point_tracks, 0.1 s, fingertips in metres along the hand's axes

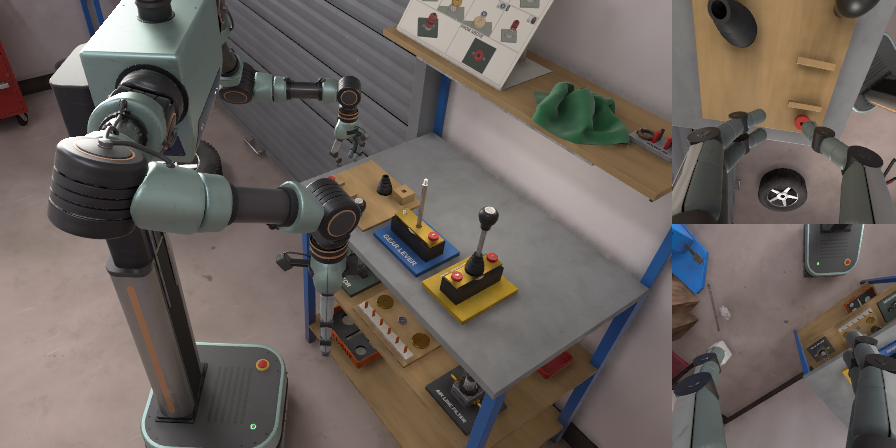R -14 151 979, -2 74 68, 3 -68 74, 126, tips 0 -75 146, 12 74 147, -12 74 147. L 33 -204 1769, -2 74 67, -76 43 -49, 38, tips 0 28 145, 12 -27 147, -12 -26 146. Base. Camera 1152, 2 -74 -68
0: (327.7, 262.3, 0.898)
1: (324.8, 345.4, 0.925)
2: (328.6, 278.5, 1.033)
3 thumb: (0.000, -0.075, 0.146)
4 index: (0.012, 0.074, 0.147)
5 middle: (-0.012, 0.074, 0.147)
10: (346.9, 124.9, 1.688)
11: (338.5, 161.2, 1.755)
12: (352.4, 154.4, 1.783)
13 thumb: (0.000, 0.028, 0.145)
14 index: (0.012, -0.027, 0.147)
15 middle: (-0.012, -0.026, 0.146)
base: (0.000, 0.000, 0.000)

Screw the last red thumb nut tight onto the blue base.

0: (325.6, 260.6, 0.898)
1: (322.9, 343.7, 0.926)
2: (326.9, 277.0, 1.033)
10: (336.0, 132.4, 1.707)
11: (328.3, 168.0, 1.774)
12: (342.2, 161.2, 1.802)
15 middle: (-0.012, -0.027, 0.146)
